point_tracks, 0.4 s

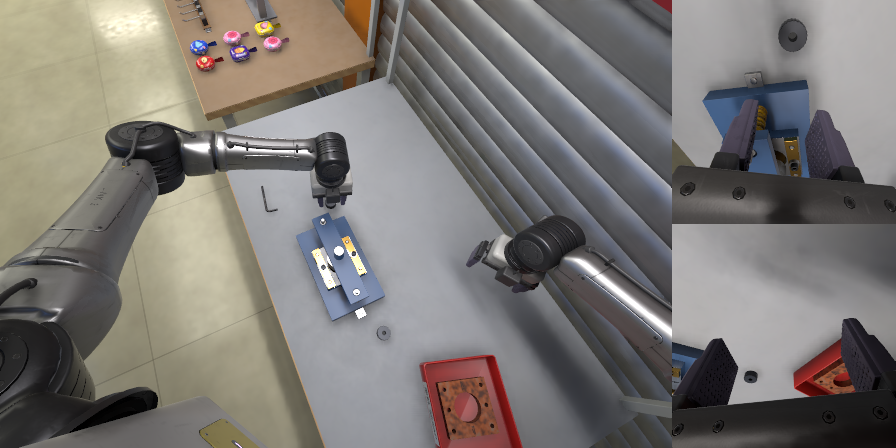R 346 101 644, 0 41 91, 84 50 -22, 94. L -12 -68 771, 0 41 91, 99 -10 5, 45. Base. Head 33 66. Camera 798, 0 -41 -91
0: (527.6, 252.2, 0.534)
1: (470.1, 256.2, 0.656)
2: (520.4, 284.0, 0.631)
10: (330.0, 170.3, 0.661)
11: (342.9, 195.7, 0.772)
12: (318.1, 198.0, 0.769)
base: (0.000, 0.000, 0.000)
head: (0.575, 1.151)

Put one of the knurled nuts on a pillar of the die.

0: (527.8, 252.3, 0.534)
1: (470.2, 256.2, 0.656)
2: (520.6, 284.1, 0.631)
10: (328.6, 170.2, 0.737)
11: (339.2, 189.5, 0.853)
12: (319.1, 198.9, 0.840)
head: (0.573, 1.151)
